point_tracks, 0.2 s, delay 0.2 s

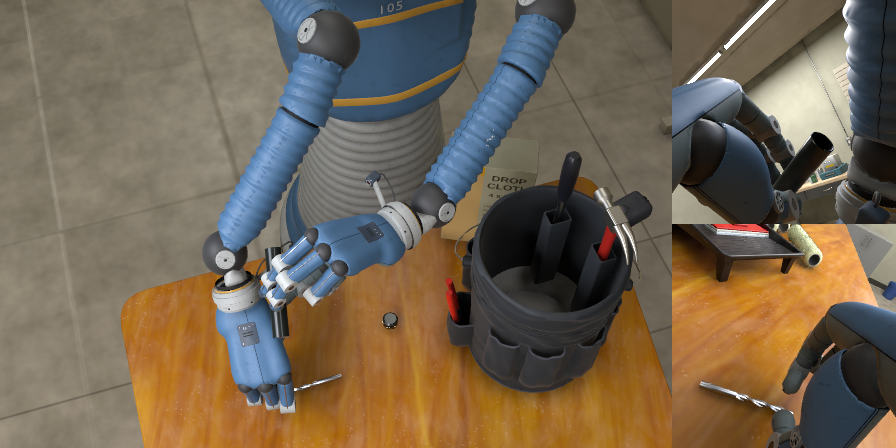R -98 310 1897, 18 54 82, 18 80 -57, 11, tips 29 49 176, 32 101 178, 11 70 120, -18 64 107. L -93 120 1691, -70 67 23, 40 10 91, 21, tips 26 -50 198, 42 -96 200, 11 -97 199, -19 -69 90. Camera 1782, -4 -55 -84
0: (269.7, 356.3, 1.799)
1: (283.0, 376.1, 1.906)
2: (285.4, 390.2, 1.888)
3: (0.029, 0.049, 0.176)
4: (0.032, 0.101, 0.178)
5: (0.011, 0.070, 0.120)
6: (-0.018, 0.064, 0.107)
10: (329.6, 246.3, 1.663)
11: (286.3, 293.2, 1.710)
12: (275.5, 292.4, 1.672)
13: (0.026, -0.050, 0.198)
14: (0.042, -0.096, 0.200)
15: (0.011, -0.097, 0.199)
16: (-0.019, -0.069, 0.090)

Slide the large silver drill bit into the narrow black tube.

0: (270.4, 356.3, 1.799)
1: (283.7, 376.5, 1.905)
2: (285.9, 390.9, 1.887)
3: (0.030, 0.049, 0.176)
10: (329.7, 245.8, 1.662)
11: (284.5, 292.6, 1.703)
12: (277.5, 292.1, 1.678)
13: (0.028, -0.066, 0.194)
14: (0.040, -0.087, 0.197)
15: (0.011, -0.090, 0.196)
16: (-0.019, -0.068, 0.090)
